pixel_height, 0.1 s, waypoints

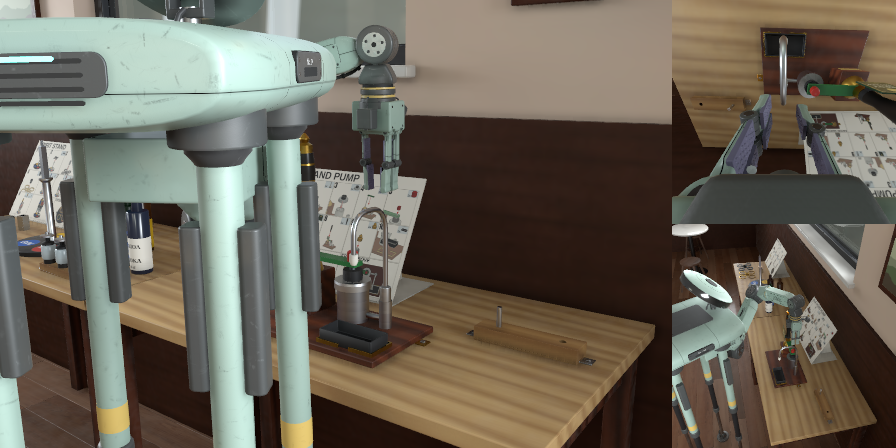R 76 211 1261, 1 100 1, -79 0 61, 32. Base. Camera 522, 0 23 97, 100 2 0

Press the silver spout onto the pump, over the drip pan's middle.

R373166339499500501500 B500500500
